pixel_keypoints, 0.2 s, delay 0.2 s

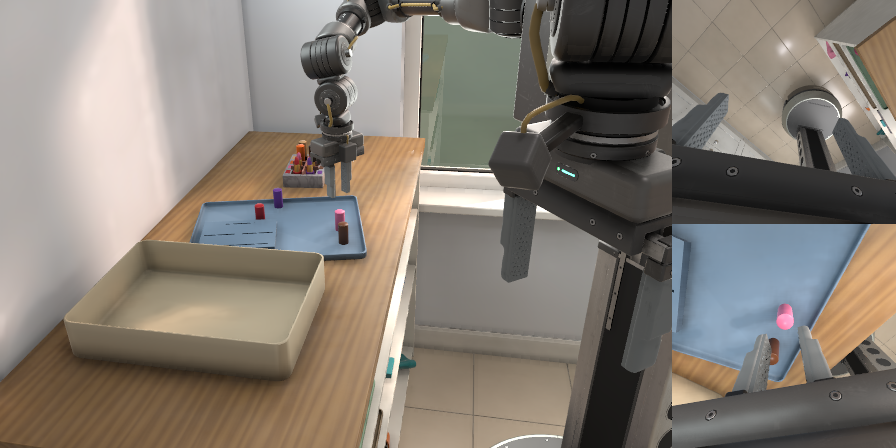R 6 -76 1357, 3 89 46, 78 -31 54, 30. L 169 57 445, 3 89 46, -43 -40 81, 110. Base. Camera 1519, -3 -89 -46

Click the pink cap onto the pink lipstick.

R501402518494482517511472517 L760380501 B500500500
